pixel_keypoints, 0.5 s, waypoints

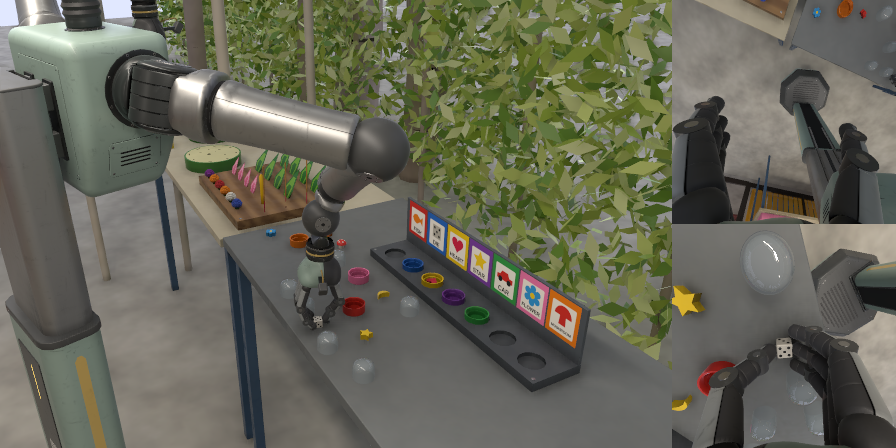R -39 200 1346, -4 91 40, -98 4 -18, 16, tips 0 -17 146, 23 14 147, 0 17 147, -23 13 147. L -439 -347 1504, 2 91 42, 69 29 -67, 126, tips 0 76 145, 23 -74 147, 0 -74 147, -23 -74 147. Base. Camera 780, -2 -90 -43

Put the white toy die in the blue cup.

R484552496487625495477626497t500503498i500498500m500496499r500499500 L312209499334292500305278500 B500500500
